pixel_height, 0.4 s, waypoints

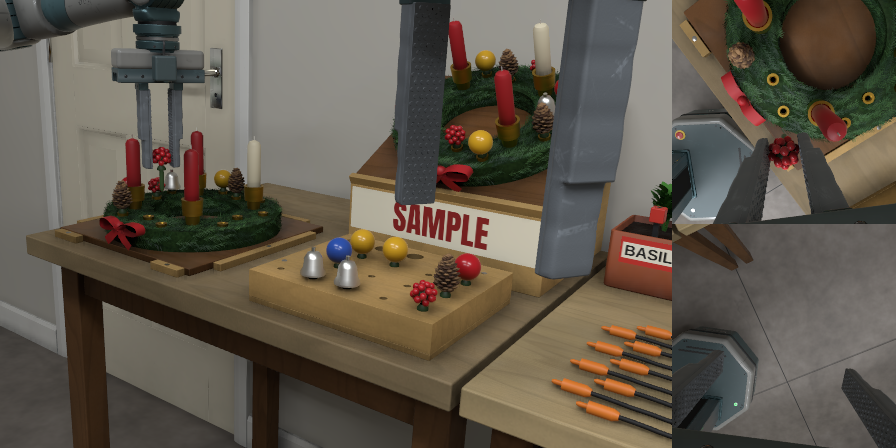R 80 89 362, 0 100 0, 38 0 -92, 128. L -264 200 1068, 0 100 -1, 88 0 47, 30. Base. Camera 358, 1 26 96, 100 -4 0

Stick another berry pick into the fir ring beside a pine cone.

R477210269 L146178115500499500471 B500500500
